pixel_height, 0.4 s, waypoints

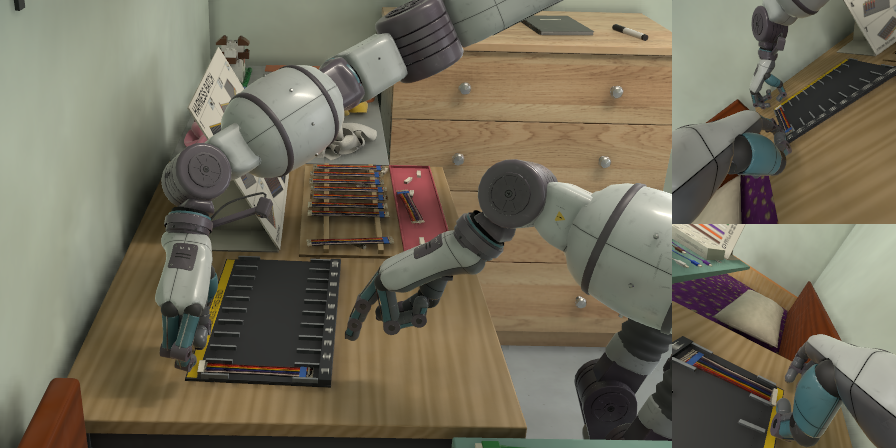R -181 671 990, 0 100 -6, -14 -6 -99, 16, tips 24 32 133, 26 84 135, 9 54 93. L 115 616 958, 1 100 -1, 100 -1 -4, 0, tips 44 -96 117, 40 -136 150, 7 -50 81. Base. Camera 697, 1 42 91, 100 -3 0

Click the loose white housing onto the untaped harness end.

R192367005500500500501t500500500i500500500m500500499 L410340079500500500500t501500500i500501500m500500500 B500500500
